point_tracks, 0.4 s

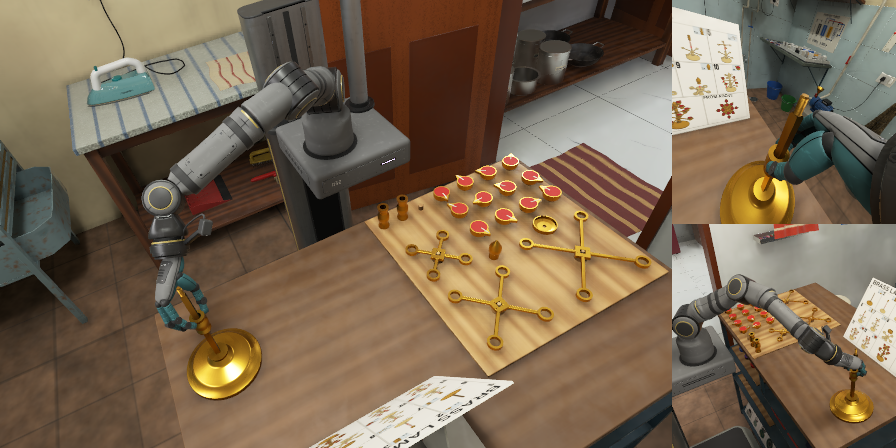R -250 166 802, 51 74 43, -49 66 -57, 22, tips 12 22 104, 17 56 105, 4 57 106. Base. Camera 830, -12 -69 -71
0: (149.5, 268.6, 0.750)
1: (203.3, 306.5, 0.814)
2: (187.8, 324.7, 0.790)
3: (0.012, 0.022, 0.104)
4: (0.017, 0.056, 0.105)
5: (0.004, 0.057, 0.106)
base: (0.000, 0.000, 0.000)

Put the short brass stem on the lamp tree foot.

0: (165.8, 293.5, 0.801)
1: (212.8, 330.4, 0.860)
2: (203.6, 341.9, 0.845)
3: (0.013, 0.031, 0.101)
4: (0.018, 0.050, 0.104)
5: (0.003, 0.051, 0.104)
